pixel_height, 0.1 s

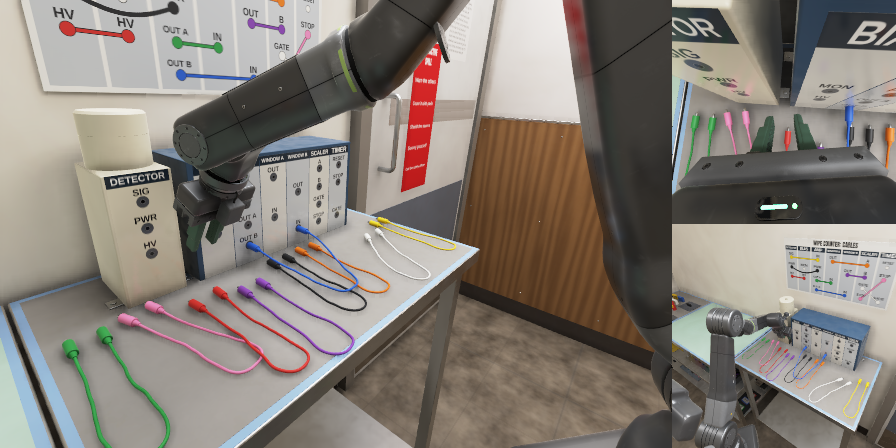R -218 241 534, -41 87 27, 54 -1 84, 28. Base. Camera 345, 1 36 93, 100 -3 0

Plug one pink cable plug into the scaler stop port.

R172248102500496501500 B500500500
